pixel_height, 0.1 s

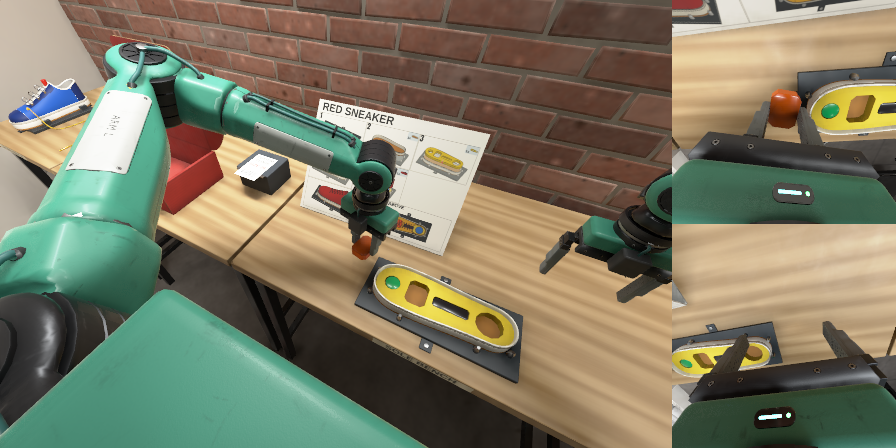R 443 428 258, 0 100 0, 88 0 -48, 110. L 65 483 386, 0 100 0, 74 0 -67, 41. Base. Camera 569, 0 73 68, 100 0 0

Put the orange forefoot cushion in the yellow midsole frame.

R583279142500500500500 L386256087500488501498 B500500500
